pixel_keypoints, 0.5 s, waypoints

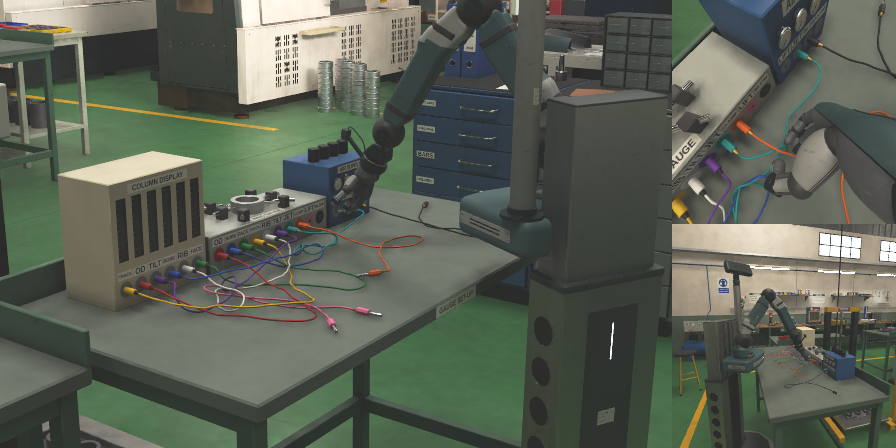R -1 -26 2502, -68 72 -13, 25 39 89, 15, tips 17 26 106, 17 68 108, 6 43 74. Base. Camera 767, 0 -96 -28

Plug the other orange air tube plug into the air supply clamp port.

R534425485511487481507489482t500500500i500500500m500500500 B500500500
